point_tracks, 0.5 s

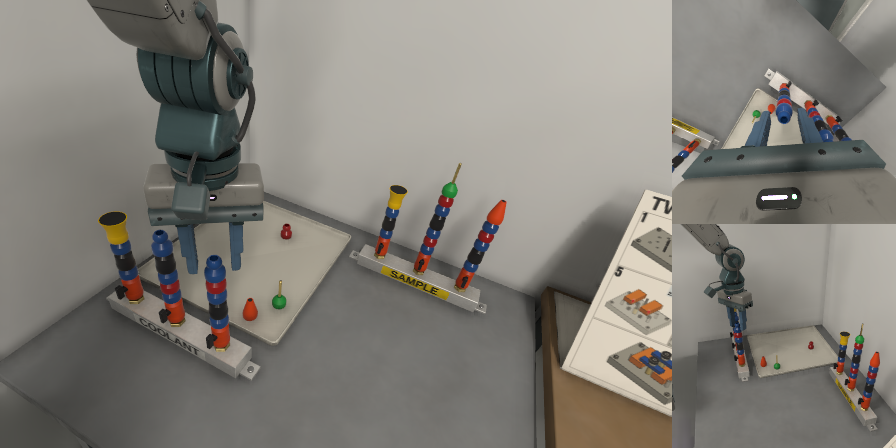R -148 44 432, -13 79 60, -96 5 -28, 38. Base. Camera 1335, 14 -79 -60
0: (205.1, 172.4, 0.361)
1: (238.3, 257.0, 0.441)
2: (187.6, 260.9, 0.424)
base: (0.000, 0.000, 0.000)

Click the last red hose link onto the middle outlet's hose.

0: (229.7, 131.8, 0.394)
1: (256.5, 217.4, 0.474)
2: (210.0, 219.7, 0.457)
